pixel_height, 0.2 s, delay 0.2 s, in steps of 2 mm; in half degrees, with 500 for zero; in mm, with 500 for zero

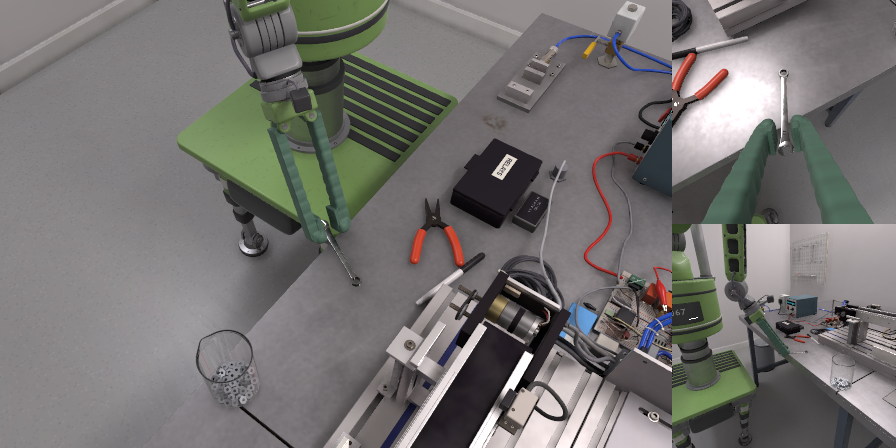R -11 731 546, 27 85 -45, -85 0 -52, 20. Camera 1534, 0 80 60, 100 -1 0

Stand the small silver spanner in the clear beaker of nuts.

R326226398494509497480
